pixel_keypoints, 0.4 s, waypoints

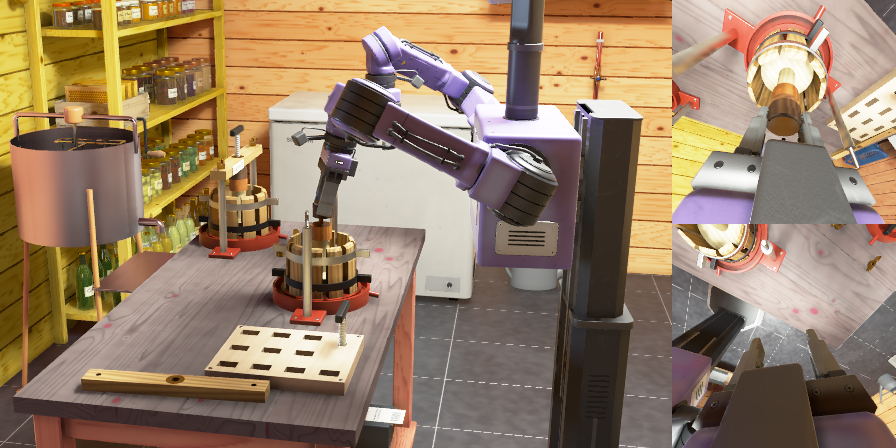R 99 -186 2072, 0 96 29, -48 -25 84, 62. L -28 -36 1913, -26 94 24, 15 28 -95, 44. Base. Camera 712, 0 -96 -28

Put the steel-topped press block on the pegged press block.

R543297500 L496395500484482503481472498 B500500500
